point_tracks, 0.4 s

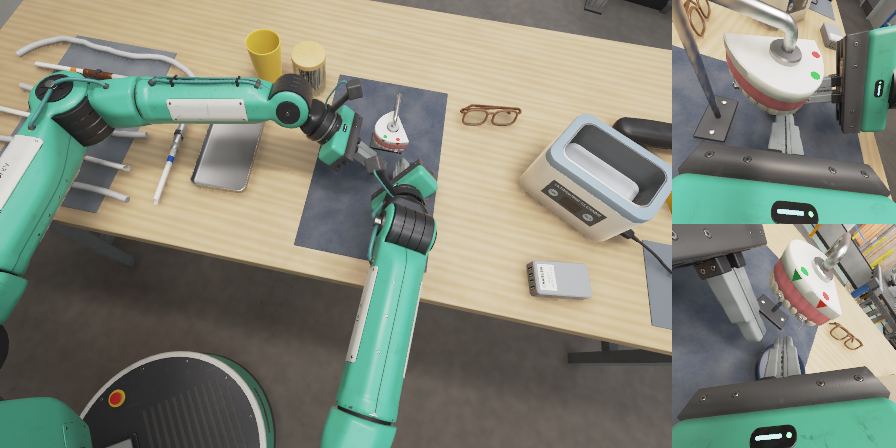R 129 -112 696, 13 -59 79, 69 -52 -50, 1. L 84 -115 700, 77 45 44, -20 84 -51, 0. Camera 1461, 2 -37 -93
0: (402.5, 198.7, 0.600)
1: (396.9, 168.8, 0.701)
2: (405.2, 162.3, 0.690)
10: (330.2, 129.6, 0.647)
11: (377.0, 168.2, 0.695)
12: (378.5, 160.5, 0.705)

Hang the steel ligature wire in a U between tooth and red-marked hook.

0: (401.9, 198.4, 0.601)
1: (395.0, 169.1, 0.702)
2: (404.6, 161.8, 0.691)
10: (331.1, 130.0, 0.648)
11: (378.3, 168.3, 0.695)
12: (379.8, 160.6, 0.705)
